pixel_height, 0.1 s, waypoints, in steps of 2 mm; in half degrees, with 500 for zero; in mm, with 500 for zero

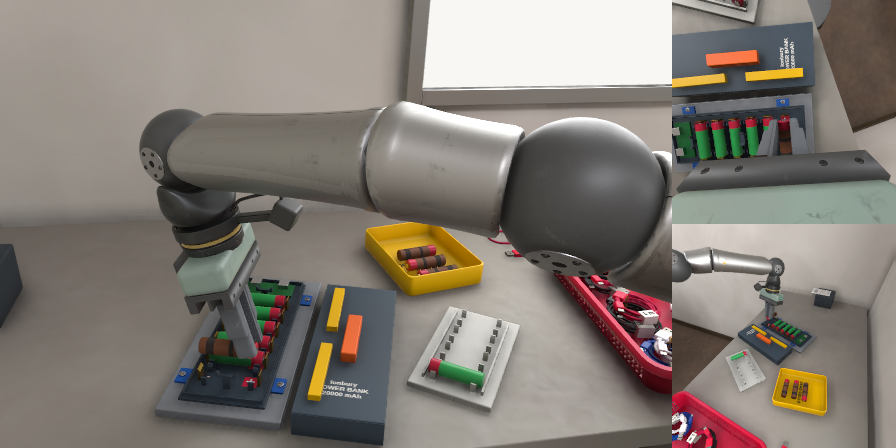R -86 406 543, 25 97 -4, -13 0 -99, 16. Camera 1301, 1 43 90, 100 -3 0

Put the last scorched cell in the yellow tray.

R259318455500500500484
